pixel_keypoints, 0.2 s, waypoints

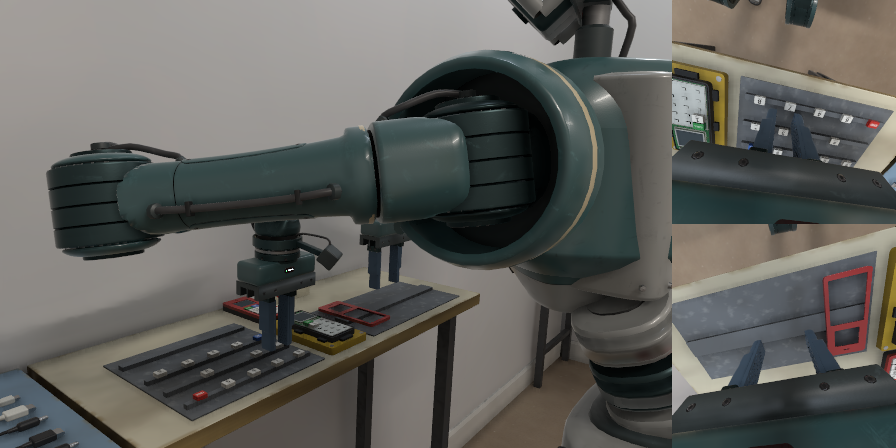R 95 108 1043, -3 99 17, -64 11 -76, 55. L -85 165 768, -3 98 18, -65 12 -75, 21. Base. Camera 341, 2 -98 -17

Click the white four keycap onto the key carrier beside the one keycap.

R550490500 L425561454414694454436681456 B500500500
